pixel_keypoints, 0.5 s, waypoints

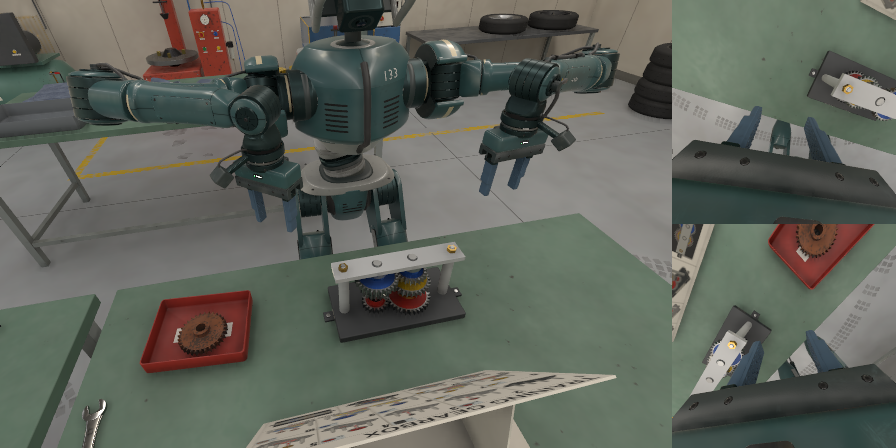R -113 -9 651, 4 78 62, -88 -27 39, 60. L 338 -79 712, 2 78 62, -95 21 -23, 60. Base. Camera 1443, -3 -78 -62

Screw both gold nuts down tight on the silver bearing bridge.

done
